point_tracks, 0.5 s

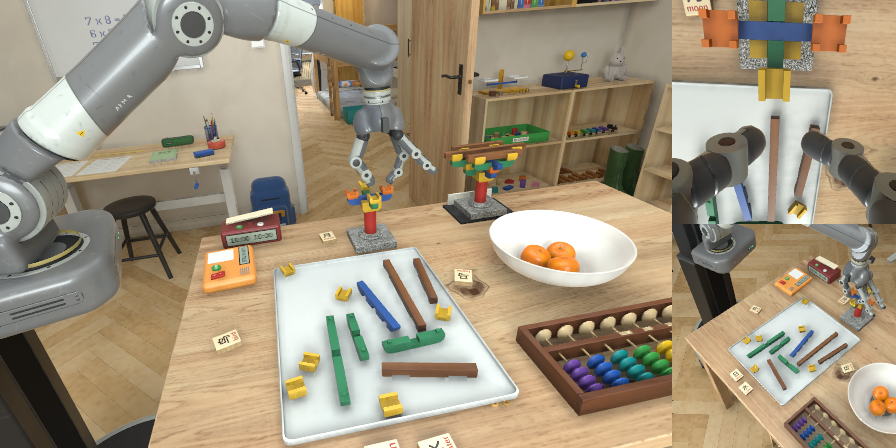R 108 -115 949, 9 89 45, 98 -16 12, 27, tips 0 -26 176, 30 124 157, 0 24 178, -30 121 161. Base. Camera 552, -7 -89 -45
0: (377.3, 125.8, 0.894)
1: (370.1, 176.8, 0.946)
2: (388.7, 173.9, 0.951)
3: (0.000, -0.026, 0.176)
4: (0.030, 0.124, 0.157)
5: (0.000, 0.024, 0.178)
6: (-0.030, 0.121, 0.161)
base: (0.000, 0.000, 0.000)

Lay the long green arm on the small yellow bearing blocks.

0: (360.4, 159.8, 0.791)
1: (354.5, 214.8, 0.843)
2: (374.6, 211.5, 0.847)
3: (0.000, -0.024, 0.176)
4: (0.030, 0.125, 0.157)
5: (0.000, 0.023, 0.178)
6: (-0.030, 0.123, 0.158)
